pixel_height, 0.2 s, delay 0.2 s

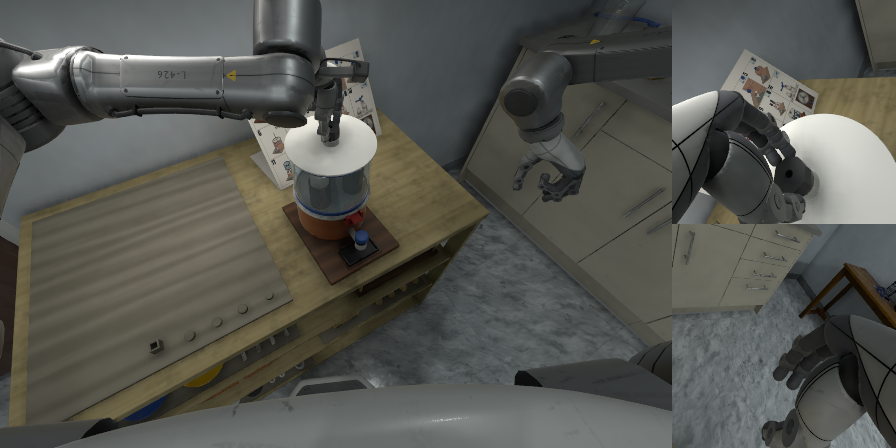R 419 463 406, 0 100 0, 91 0 -42, 42, tips 14 22 134, 26 79 135, 7 80 135, -11 44 71. L -14 352 468, 2 100 -2, -19 -1 -98, 38, tips 14 -24 134, 25 -77 136, 7 -79 135, -11 -43 71. Base. Head -6 55. Camera 668, 0 83 56, 100 0 0

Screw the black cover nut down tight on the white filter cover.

R533188205500500500501t500500500m500500500r500500500 L328124317501476501492t501495500i500505500m500506499r500500500 B500500500 E500500
